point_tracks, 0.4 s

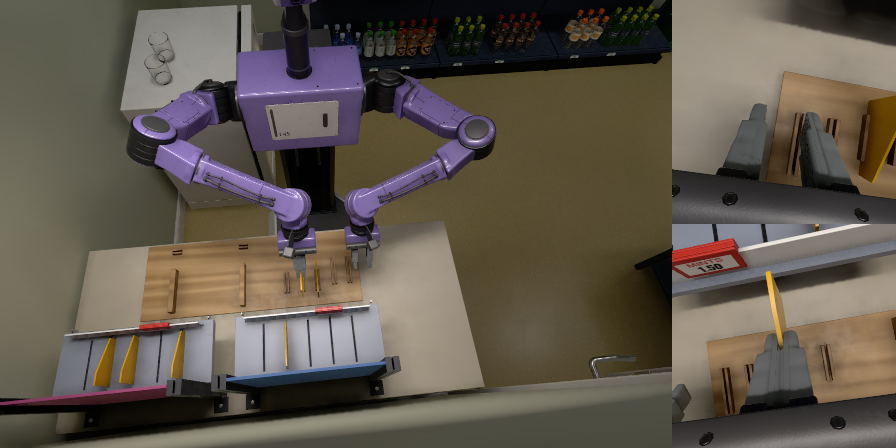R -95 126 1018, 4 82 56, -99 9 -5, 3. L 78 116 1128, 4 82 57, -99 9 -5, 31. Base. Camera 1205, 1 -43 -90
0: (295.1, 233.8, 0.950)
1: (303.9, 269.4, 1.018)
2: (295.5, 270.1, 1.017)
10: (361.0, 229.2, 1.059)
11: (352.5, 262.4, 1.126)
12: (369.5, 260.9, 1.129)
base: (0.000, 0.000, 0.000)

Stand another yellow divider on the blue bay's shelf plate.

0: (296.7, 243.4, 0.857)
1: (305.7, 282.2, 0.924)
2: (297.5, 282.9, 0.923)
10: (360.9, 229.1, 1.059)
11: (352.5, 262.4, 1.126)
12: (369.5, 260.8, 1.129)
